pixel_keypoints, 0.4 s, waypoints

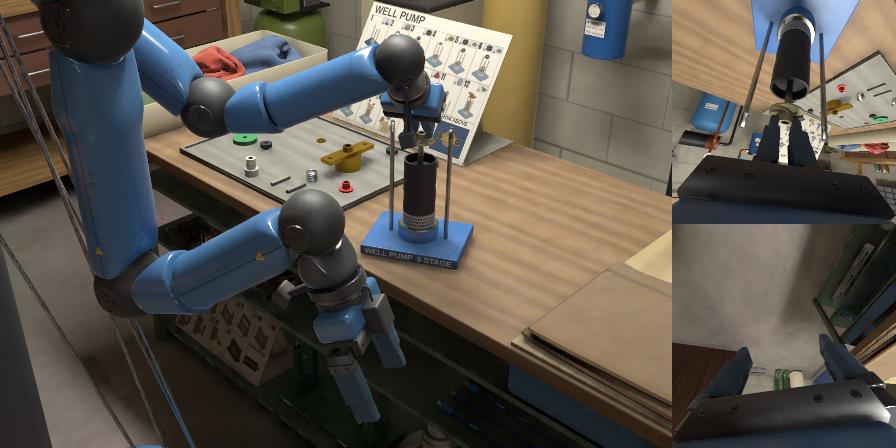R 53 193 1006, 36 87 34, 35 -46 81, 94. L 149 -168 1437, 24 34 91, -94 -16 31, 17. Base. Camera 794, -2 -87 -49

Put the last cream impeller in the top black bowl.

R507612500 L573341515575384513592388514 B500500500
